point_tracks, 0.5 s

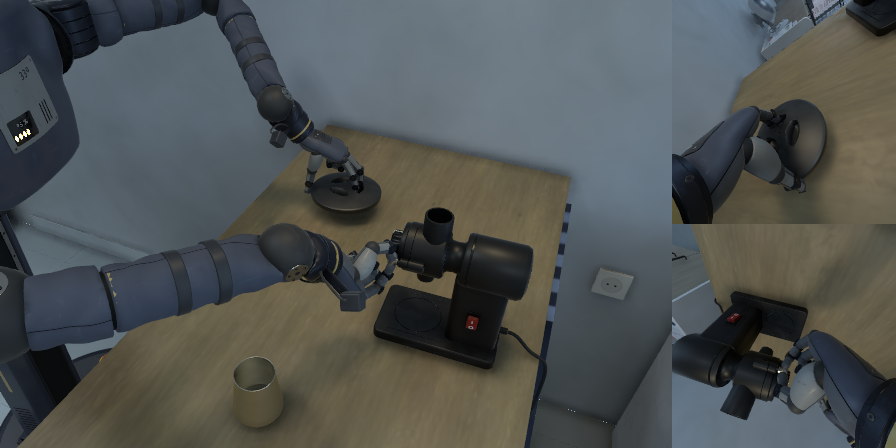R 90 53 831, 77 -37 53, -5 78 62, 1, tips 18 34 106, 19 55 108, 7 45 63, -10 43 56, -22 42 51. L -6 -80 1190, 7 79 61, -100 1 10, 88, tips 15 8 124, 24 -95 125, 6 -97 126, -10 -42 56, -22 -42 51. Base. Camera 717, 1 -79 -61
0: (333.6, 291.6, 0.768)
1: (394.7, 252.3, 0.825)
2: (393.1, 262.4, 0.838)
3: (0.018, 0.034, 0.106)
4: (0.019, 0.055, 0.108)
5: (0.007, 0.045, 0.063)
6: (-0.010, 0.043, 0.056)
7: (-0.022, 0.042, 0.051)
10: (328.0, 138.1, 1.117)
11: (307.7, 187.1, 1.196)
12: (356.9, 186.2, 1.185)
13: (0.015, 0.008, 0.124)
14: (0.024, -0.095, 0.125)
15: (0.006, -0.097, 0.126)
16: (-0.010, -0.042, 0.056)
17: (-0.022, -0.042, 0.051)
base: (0.000, 0.000, 0.000)

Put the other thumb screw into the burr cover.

0: (332.7, 291.8, 0.768)
1: (394.4, 248.5, 0.820)
2: (391.6, 266.4, 0.843)
3: (0.017, 0.021, 0.107)
4: (0.017, 0.070, 0.108)
5: (0.007, 0.044, 0.068)
6: (-0.010, 0.042, 0.058)
7: (-0.021, 0.041, 0.051)
10: (328.0, 138.2, 1.117)
11: (311.1, 187.2, 1.195)
12: (353.6, 186.4, 1.185)
13: (0.016, -0.012, 0.127)
14: (0.024, -0.082, 0.126)
15: (0.003, -0.088, 0.126)
16: (-0.011, -0.042, 0.056)
17: (-0.021, -0.041, 0.052)
